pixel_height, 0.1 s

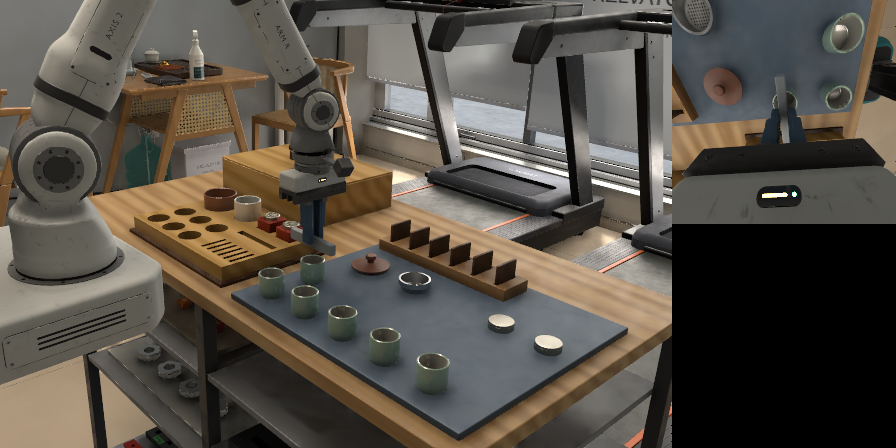R -31 457 1153, 1 100 0, -76 0 -65, 11. Base. Camera 554, 1 35 94, 100 -2 0

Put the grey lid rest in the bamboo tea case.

R293226098501500500496
